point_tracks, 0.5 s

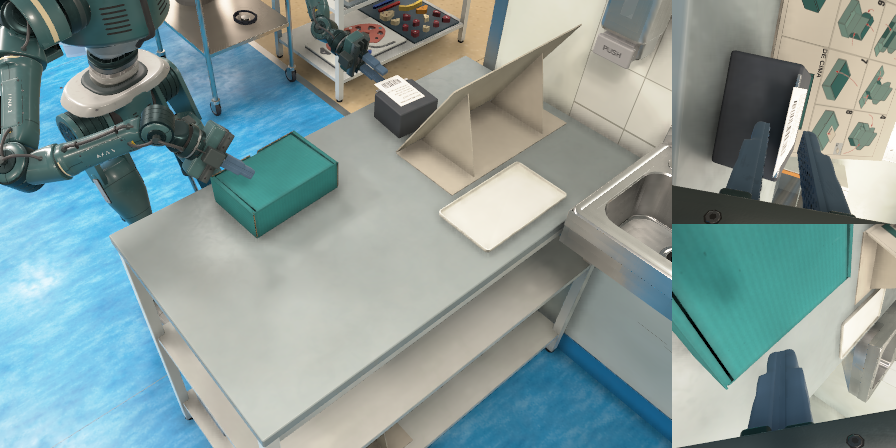R -184 -108 1308, 73 37 58, 53 -84 -14, 0. L 117 -387 1648, 71 65 -27, 14 -50 -85, 24. Base. Camera 1888, -1 -68 -73
0: (196.6, 145.3, 1.239)
1: (243.7, 174.9, 1.309)
2: (248.7, 166.7, 1.307)
10: (347.0, 47.8, 1.681)
11: (381.6, 68.3, 1.629)
12: (378.3, 80.3, 1.667)
base: (0.000, 0.000, 0.000)

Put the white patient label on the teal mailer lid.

0: (196.6, 145.6, 1.239)
1: (243.7, 175.1, 1.310)
2: (248.7, 166.9, 1.307)
10: (350.8, 51.3, 1.674)
11: (385.0, 74.6, 1.631)
12: (383.5, 80.1, 1.648)
